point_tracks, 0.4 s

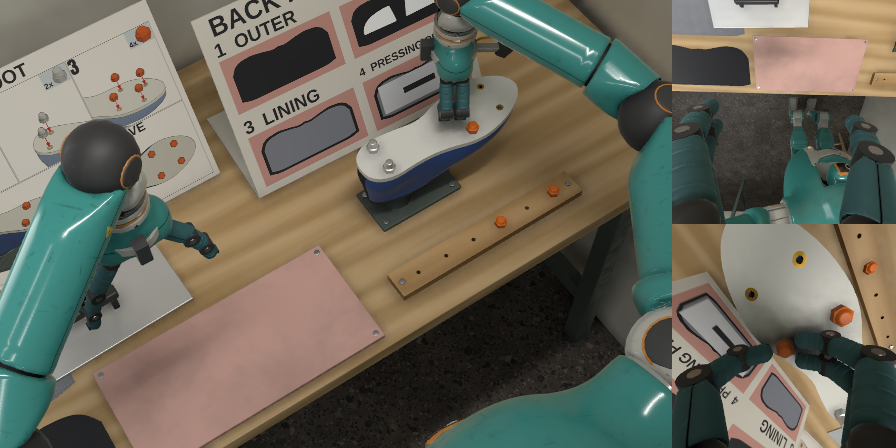R 166 -183 1567, 3 52 85, 5 85 -52, 20, tips 0 -19 130, 12 18 131, -12 18 131. L -207 62 1177, 4 52 85, 86 -46 24, 126, tips 0 75 145, 12 -74 147, -12 -74 147. Base. Camera 1386, -4 -52 -85
0: (452.7, 45.4, 1.465)
1: (446.0, 88.6, 1.578)
2: (449.0, 110.1, 1.557)
3: (0.000, -0.019, 0.130)
4: (0.012, 0.018, 0.131)
5: (-0.012, 0.018, 0.131)
10: (125.7, 222.5, 1.074)
11: (206.2, 248.0, 1.195)
12: (87.9, 310.2, 1.159)
13: (0.000, 0.075, 0.145)
14: (0.012, -0.074, 0.147)
15: (-0.012, -0.074, 0.147)
base: (0.000, 0.000, 0.000)

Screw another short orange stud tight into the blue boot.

0: (452.8, 45.4, 1.465)
1: (446.2, 92.0, 1.574)
2: (448.9, 106.7, 1.560)
3: (0.000, -0.013, 0.130)
4: (0.012, 0.011, 0.131)
5: (-0.012, 0.011, 0.131)
